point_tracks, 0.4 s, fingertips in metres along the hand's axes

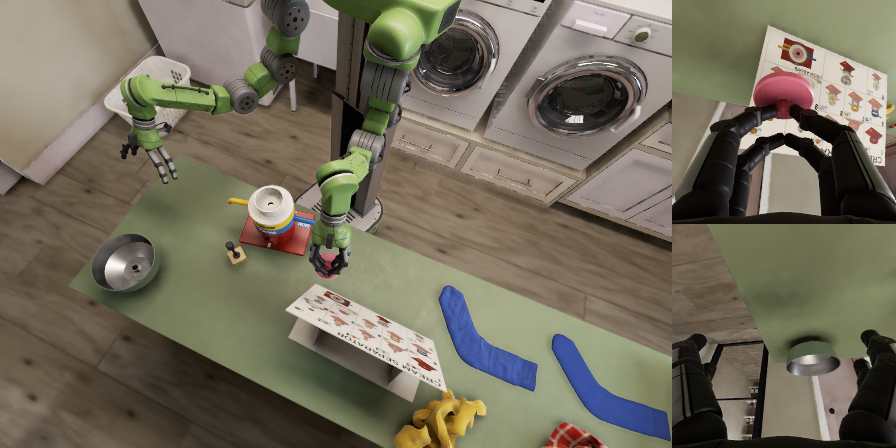R -612 -183 1052, -27 73 62, 86 47 -19, 126, tips 19 -90 137, 18 89 137, -18 89 137, -18 -89 137. L -20 111 829, -9 80 59, 99 13 -3, 11, tips 19 12 147, 18 -14 147, -18 -5 144, -18 7 144. Base. Camera 1080, 3 -43 -90
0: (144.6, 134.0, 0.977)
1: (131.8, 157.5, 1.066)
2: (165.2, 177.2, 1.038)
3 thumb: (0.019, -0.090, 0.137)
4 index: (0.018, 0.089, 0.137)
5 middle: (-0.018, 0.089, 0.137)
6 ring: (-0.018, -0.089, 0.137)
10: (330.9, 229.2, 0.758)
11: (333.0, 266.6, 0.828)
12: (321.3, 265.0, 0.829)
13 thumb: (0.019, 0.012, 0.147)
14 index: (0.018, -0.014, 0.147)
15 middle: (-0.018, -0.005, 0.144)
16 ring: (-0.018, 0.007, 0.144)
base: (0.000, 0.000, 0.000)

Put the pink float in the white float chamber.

0: (144.5, 134.0, 0.977)
1: (131.8, 157.5, 1.066)
2: (165.2, 177.1, 1.038)
4 index: (0.018, 0.090, 0.137)
5 middle: (-0.018, 0.090, 0.137)
10: (330.7, 229.2, 0.758)
11: (330.9, 266.3, 0.828)
12: (323.2, 265.3, 0.829)
13 thumb: (0.019, 0.003, 0.143)
14 index: (0.018, 0.000, 0.141)
15 middle: (-0.018, 0.001, 0.141)
16 ring: (-0.018, 0.001, 0.141)
base: (0.015, -0.101, 0.118)
